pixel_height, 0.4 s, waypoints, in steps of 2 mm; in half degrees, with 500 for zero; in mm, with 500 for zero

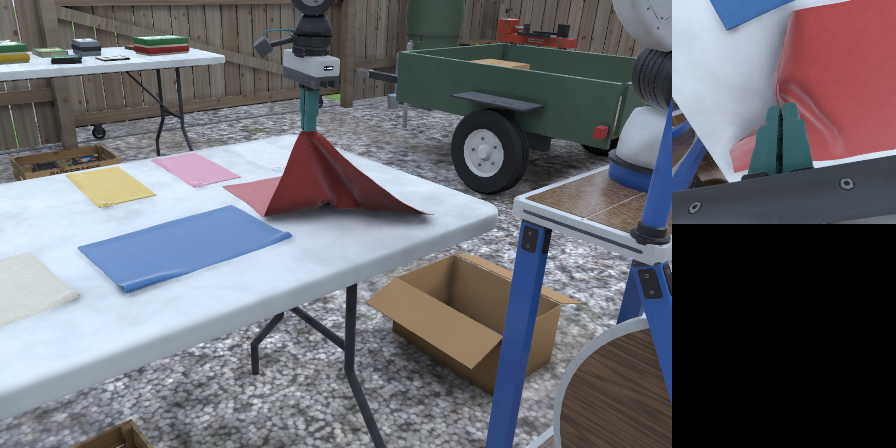R -45 236 998, -4 100 3, -55 -5 83, 2. Camera 1159, 1 40 92, 100 -2 0

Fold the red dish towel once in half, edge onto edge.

R277115459502470502498
